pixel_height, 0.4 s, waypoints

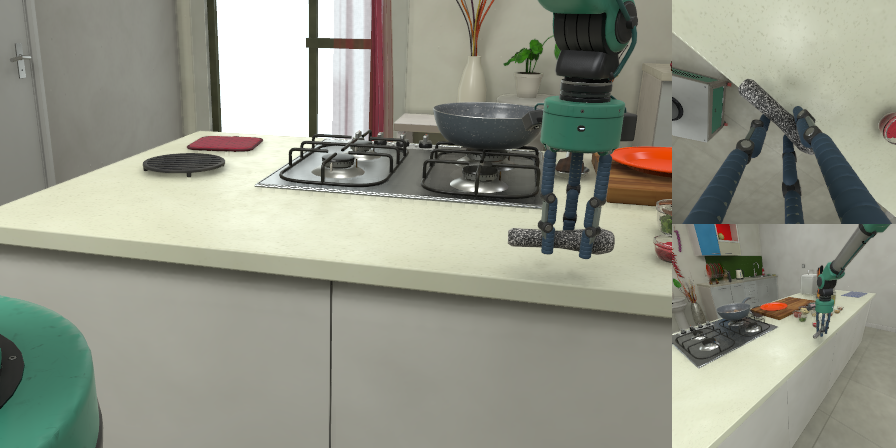R 326 312 900, 0 100 0, 33 0 94, 41. Camera 366, 0 30 95, 100 -1 0

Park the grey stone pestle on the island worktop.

R477225060500500500490
